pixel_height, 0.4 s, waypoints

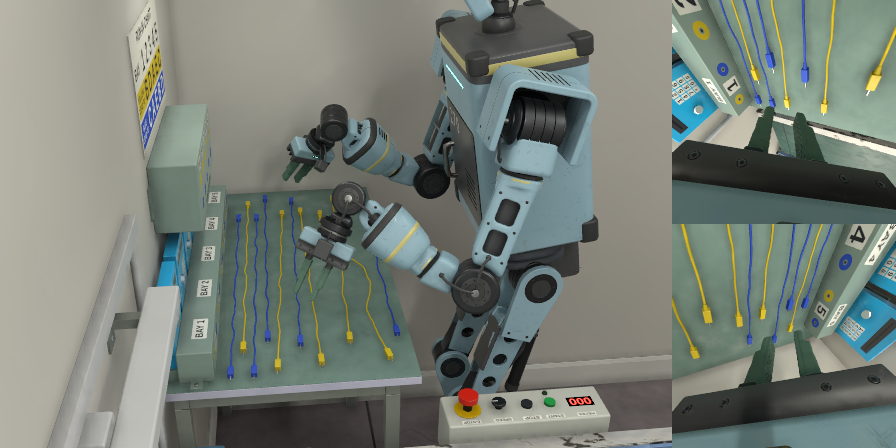R -129 839 1919, -54 80 27, -79 -38 -47, 26. L -77 860 1384, -44 83 -35, 89 35 -29, 26. Base. Camera 982, -1 46 89, 100 2 0

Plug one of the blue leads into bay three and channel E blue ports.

R283181126500511490496 L294300110500490491500 B500500500
